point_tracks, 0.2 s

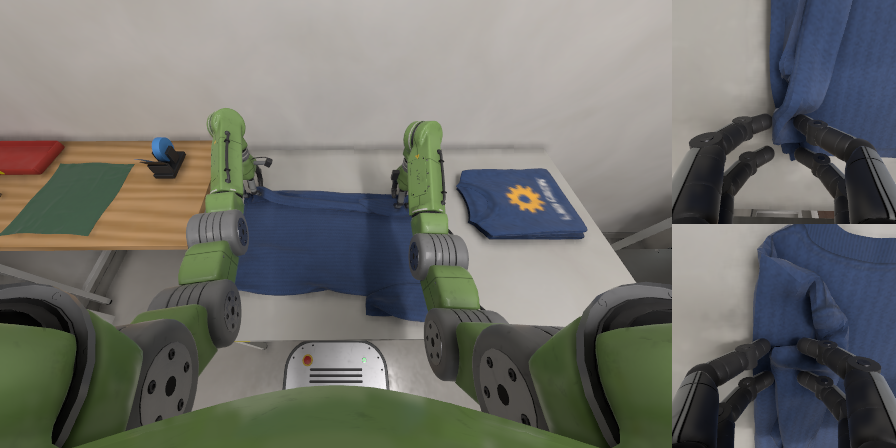R 221 -85 814, 0 53 85, 2 85 -53, 25, tips 19 -20 146, 18 21 146, -18 21 146, -18 -19 147. L -285 -121 828, 0 53 85, 2 85 -53, 19, tips 18 16 146, 18 -19 146, -18 -17 147, -18 19 146. Base. Head 0 58. Camera 678, 0 -53 -85
0: (408.4, 173.5, 0.712)
1: (398.3, 193.1, 0.826)
2: (400.5, 203.4, 0.802)
3: (0.019, -0.020, 0.146)
4: (0.018, 0.021, 0.146)
5: (-0.018, 0.021, 0.146)
6: (-0.018, -0.019, 0.147)
10: (242.0, 162.9, 0.726)
11: (252.5, 192.7, 0.818)
12: (254.3, 184.1, 0.838)
13: (0.018, 0.016, 0.146)
14: (0.018, -0.019, 0.146)
15: (-0.018, -0.017, 0.147)
16: (-0.018, 0.019, 0.146)
base: (0.000, 0.000, 0.000)
head: (0.000, 1.013)

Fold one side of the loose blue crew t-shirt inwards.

0: (408.4, 173.5, 0.712)
1: (398.4, 193.9, 0.824)
2: (400.3, 202.6, 0.804)
3: (0.019, -0.016, 0.146)
4: (0.018, 0.017, 0.146)
5: (-0.018, 0.017, 0.146)
6: (-0.018, -0.014, 0.146)
10: (242.1, 162.9, 0.726)
11: (252.8, 191.9, 0.820)
12: (254.2, 185.1, 0.836)
13: (0.019, 0.011, 0.147)
14: (0.018, -0.015, 0.146)
15: (-0.018, -0.012, 0.147)
16: (-0.018, 0.015, 0.146)
head: (-0.002, 1.013)
